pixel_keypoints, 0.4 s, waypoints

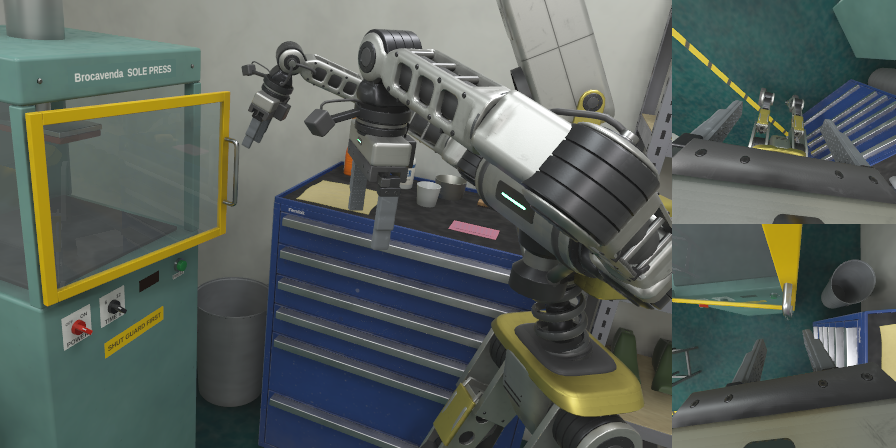R -194 -197 1333, -46 79 41, 25 -33 91, 52. L 42 -6 754, -10 91 41, -22 -43 88, 110. Camera 1436, 10 -93 -36

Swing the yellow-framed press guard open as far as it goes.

R421328525395397530405390519 L543360500
